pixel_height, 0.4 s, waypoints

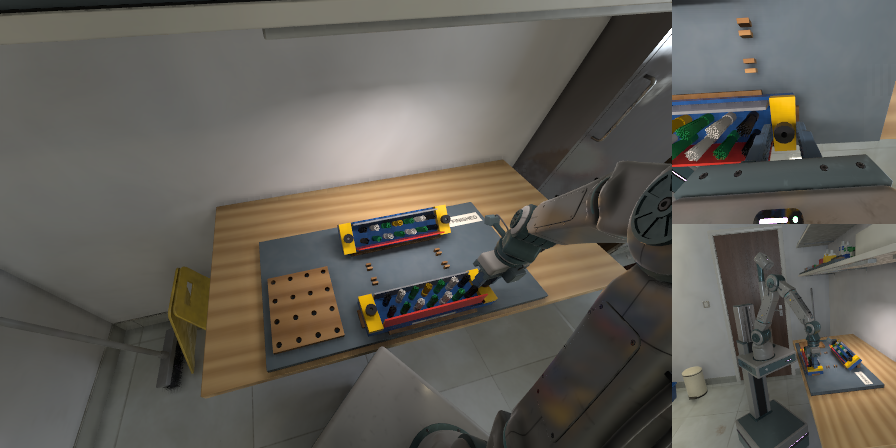R 386 595 303, 0 100 0, 96 0 27, 35. Base. Head 40 50. Camera 670, 0 77 64, 100 0 0

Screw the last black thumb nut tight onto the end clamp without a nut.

R484280075500398500500 B500500500
